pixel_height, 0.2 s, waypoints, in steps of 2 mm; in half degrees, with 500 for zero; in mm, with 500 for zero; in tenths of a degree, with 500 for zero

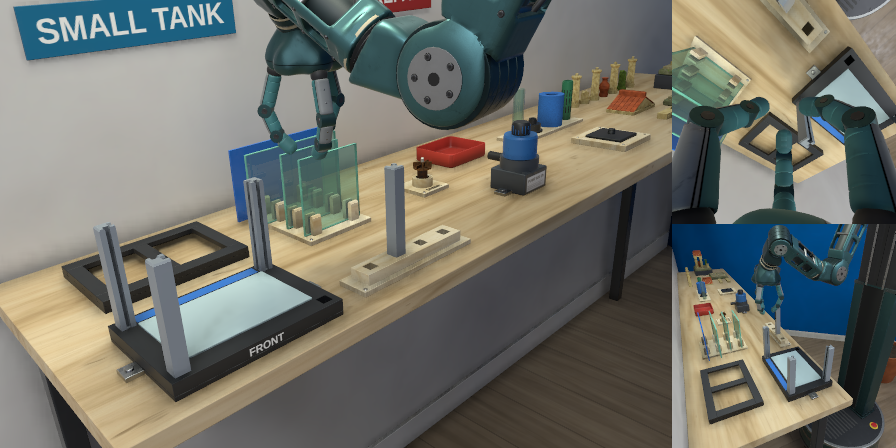R -45 202 766, -3 100 4, -59 2 -81, 35, tips 0 -26 153, 23 13 152, -23 13 153. Base. Camera 1238, -2 38 92, 100 6 0

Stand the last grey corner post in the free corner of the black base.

R351143515499512500499t500501499i500500500m500500500 B500500500
